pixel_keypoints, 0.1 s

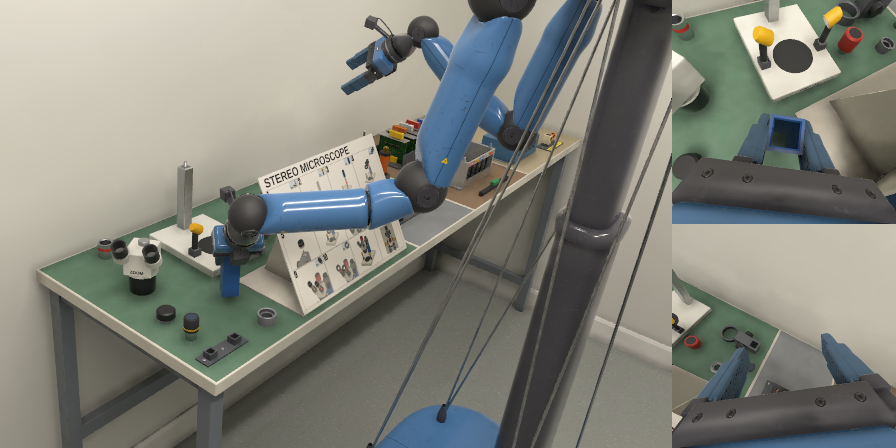R 36 -375 1807, -76 35 55, 13 -75 65, 94. L -220 68 1485, -28 38 88, 95 -4 32, 39. Base. Camera 857, 11 -88 -46

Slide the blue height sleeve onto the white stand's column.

R551244500 L402487497403520496380523496
